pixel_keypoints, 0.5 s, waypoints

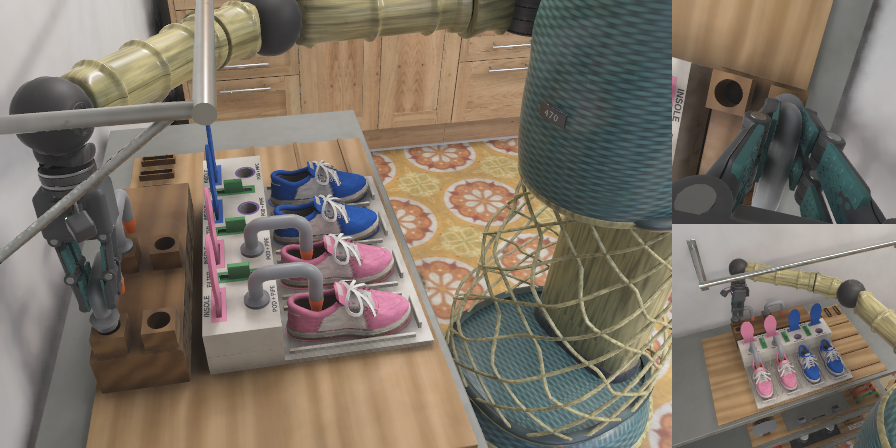R -306 83 784, 4 88 47, -99 10 -11, 19. Base. Camera 721, 0 -78 -63

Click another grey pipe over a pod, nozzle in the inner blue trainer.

R272392546282530505262525516 B500500500
